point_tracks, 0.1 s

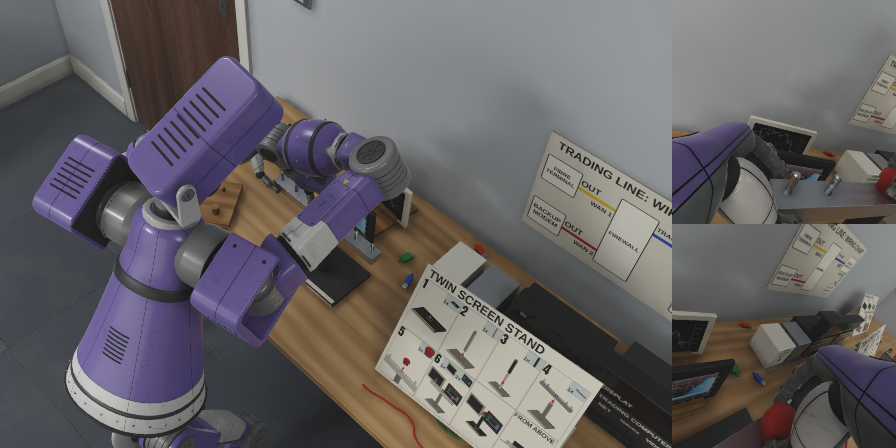R -26 -36 1724, -3 64 77, 97 21 -13, 31, tips 15 24 124, 24 71 125, 6 70 125, -10 43 56. L -128 -99 1816, 56 82 9, -71 53 -47, 28, tips 15 -25 124, 21 -68 125, 3 -68 125, -12 -63 121. Base. Camera 2320, 3 -64 -77
0: (325.1, 171.2, 1.632)
1: (313.2, 204.9, 1.727)
2: (334.8, 209.5, 1.721)
3: (0.015, 0.024, 0.124)
4: (0.024, 0.071, 0.125)
5: (0.006, 0.070, 0.125)
6: (-0.010, 0.043, 0.056)
10: (254.2, 141.1, 1.806)
11: (274.9, 187.2, 1.805)
12: (289.6, 177.3, 1.828)
13: (0.015, -0.025, 0.124)
14: (0.021, -0.068, 0.125)
15: (0.003, -0.068, 0.125)
16: (-0.012, -0.063, 0.121)
base: (0.000, 0.000, 0.000)

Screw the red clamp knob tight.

0: (325.2, 171.4, 1.631)
1: (316.6, 205.9, 1.726)
2: (331.9, 209.1, 1.721)
3: (0.016, 0.030, 0.123)
4: (0.023, 0.067, 0.124)
5: (0.006, 0.066, 0.124)
10: (254.1, 141.2, 1.805)
11: (277.1, 185.8, 1.808)
12: (287.3, 178.9, 1.824)
13: (0.015, -0.034, 0.122)
14: (0.021, -0.063, 0.124)
15: (0.004, -0.064, 0.124)
16: (-0.012, -0.063, 0.122)
